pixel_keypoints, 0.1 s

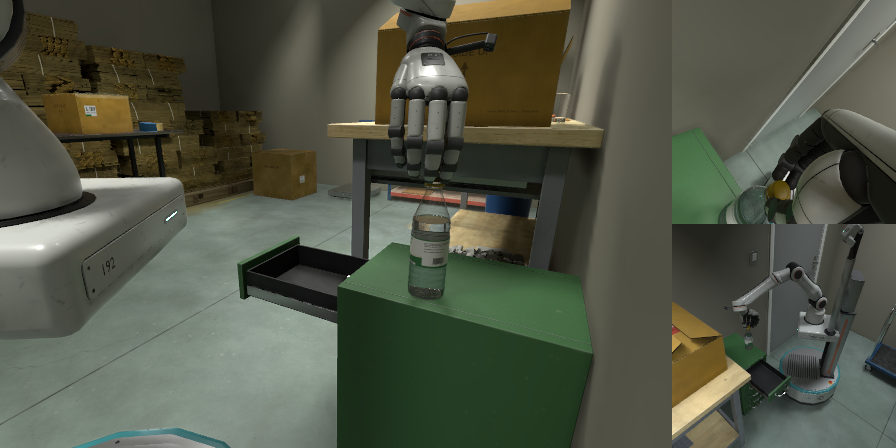R 165 -88 582, 1 96 29, -12 29 -95, 22, tips 22 42 176, 29 86 178, 5 86 178, -18 81 172, -40 83 155. Camera 931, 0 -96 -29

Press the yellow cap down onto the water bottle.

R605305499601421486598425514t501517496i499492498m501495499r500500500l500500500
